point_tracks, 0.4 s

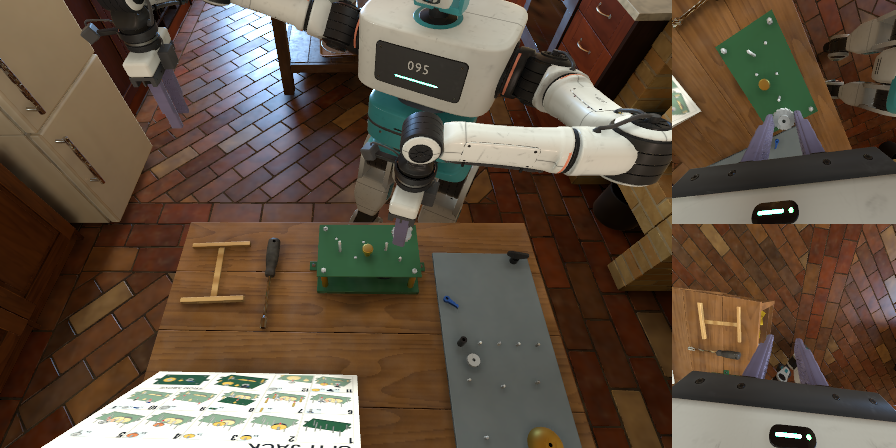R -355 -246 822, 3 56 83, 2 -83 56, 40. L 139 15 762, 4 56 83, 36 -78 51, 38. Base. Camera 812, -3 -56 -83
0: (154.6, 65.5, 0.723)
1: (174.5, 123.1, 0.806)
2: (181.5, 105.6, 0.839)
10: (408.7, 194.6, 0.663)
11: (404.7, 219.5, 0.777)
12: (397.4, 241.5, 0.747)
base: (0.000, 0.000, 0.000)

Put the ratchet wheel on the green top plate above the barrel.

0: (154.6, 65.4, 0.723)
1: (174.6, 123.1, 0.806)
2: (181.5, 105.6, 0.839)
10: (392.5, 201.2, 0.682)
11: (388.8, 226.0, 0.794)
12: (385.6, 244.7, 0.768)
